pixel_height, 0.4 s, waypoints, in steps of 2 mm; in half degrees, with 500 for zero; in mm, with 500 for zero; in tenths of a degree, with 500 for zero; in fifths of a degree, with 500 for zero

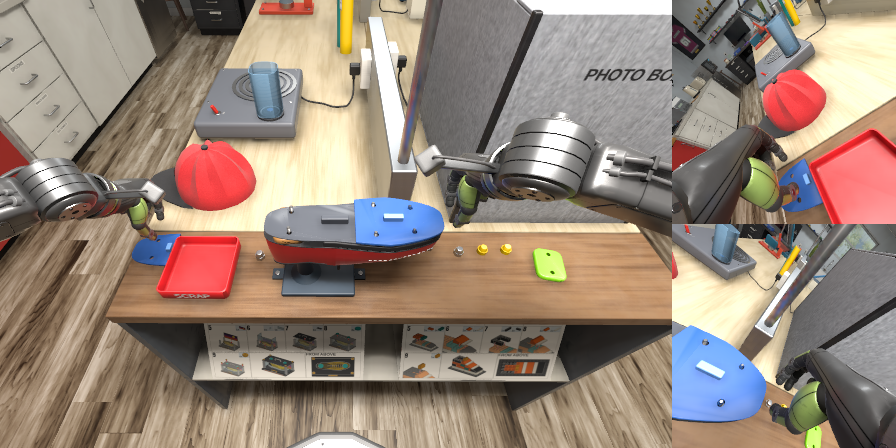R 196 393 358, 1 100 3, 11 -3 99, 26, tips 15 26 124, 23 67 125, 6 67 125, -10 40 66, -22 39 59. L -347 488 408, -3 100 1, 5 1 -100, 20, tips 15 -23 124, 15 -71 126, 6 -43 74, -10 -40 66, -21 -39 60. Base. Head 0 50. Camera 1392, 0 77 64, 100 0 0

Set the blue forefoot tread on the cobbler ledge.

R402199518501488500501t499500500i500500500m500501500r500501501l500500501 L154223452500500500501t500500500i500500500m500500500r500500500l500500500 B500500500
